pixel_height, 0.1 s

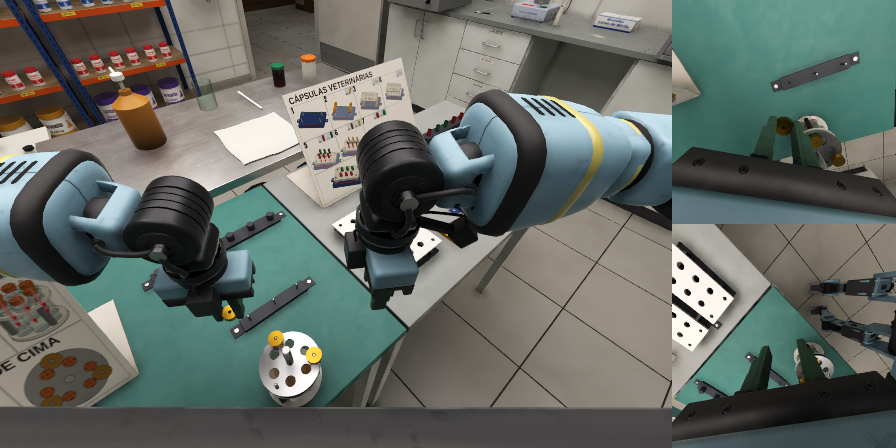R 56 372 220, 0 100 0, 13 0 -99, 36. L -167 426 211, 1 100 1, 99 -1 13, 21. Base. Head 0 47. Camera 562, 0 73 68, 100 0 0

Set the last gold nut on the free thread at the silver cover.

R374287191 L242332151499508500479 B500500500
